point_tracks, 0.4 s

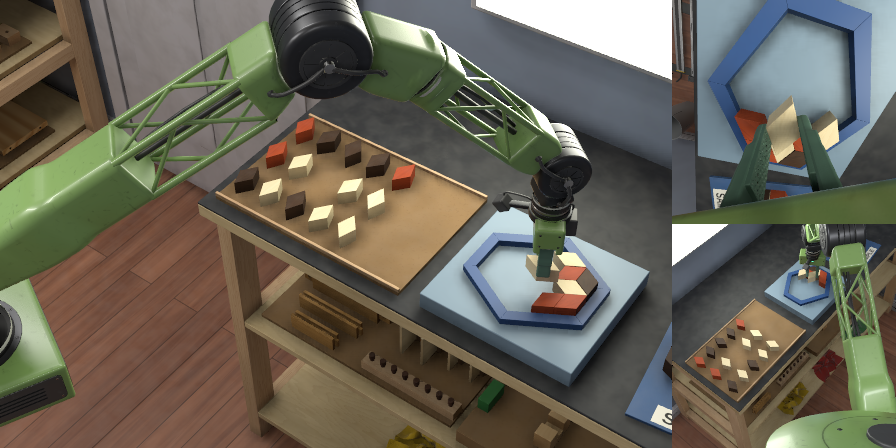R 353 73 1874, 4 71 71, 14 -70 70, 31. Base. Camera 1485, -4 -71 -70
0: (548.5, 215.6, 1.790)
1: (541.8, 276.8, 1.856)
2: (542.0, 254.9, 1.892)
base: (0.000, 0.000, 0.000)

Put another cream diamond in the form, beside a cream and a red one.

0: (549.1, 227.3, 1.807)
1: (541.8, 284.6, 1.879)
2: (541.7, 266.7, 1.908)
